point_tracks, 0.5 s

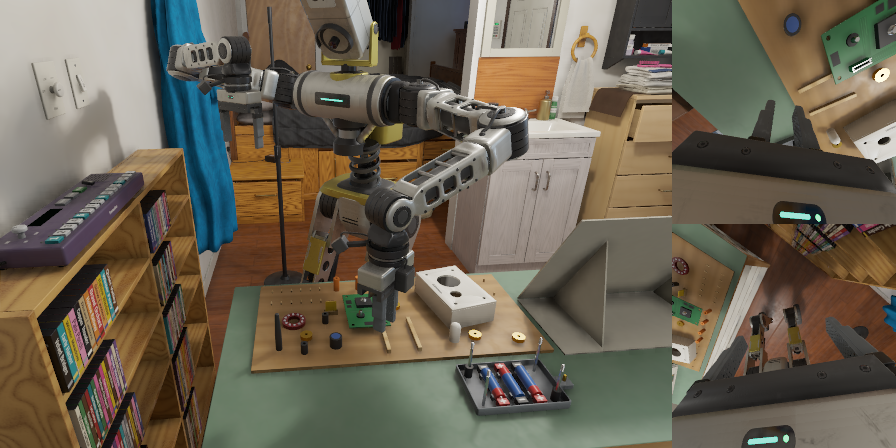R -234 -211 1091, 0 92 40, -78 -25 58, 110. L 86 169 771, 1 92 40, 59 -33 74, 26. Base. Camera 569, 0 -92 -40
0: (237.3, 89.2, 1.043)
1: (259.3, 142.6, 1.053)
2: (225.5, 135.5, 1.129)
10: (386.2, 258.4, 0.723)
11: (390.0, 312.1, 0.788)
12: (377.0, 324.8, 0.754)
base: (0.000, 0.000, 0.000)

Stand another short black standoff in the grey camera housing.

0: (237.2, 89.2, 1.043)
1: (259.2, 142.6, 1.053)
2: (225.4, 135.5, 1.129)
10: (308.4, 265.2, 0.759)
11: (320.5, 316.4, 0.823)
12: (300.2, 327.8, 0.791)
